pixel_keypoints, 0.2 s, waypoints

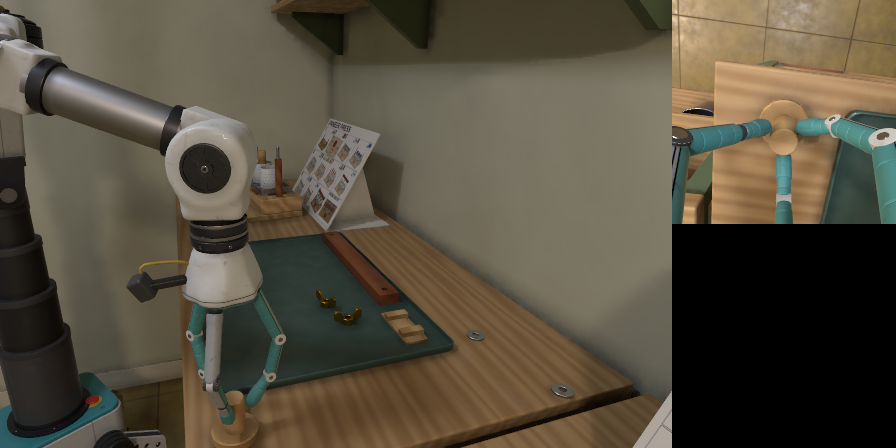R -123 213 546, 0 95 32, 6 -32 95, 28, tips 0 -20 200, 17 10 200, -18 10 200. Base. Camera 426, 1 -95 -32

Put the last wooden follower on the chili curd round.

R390632500394777518401753484t500506500i494497500m506497500 B500500500
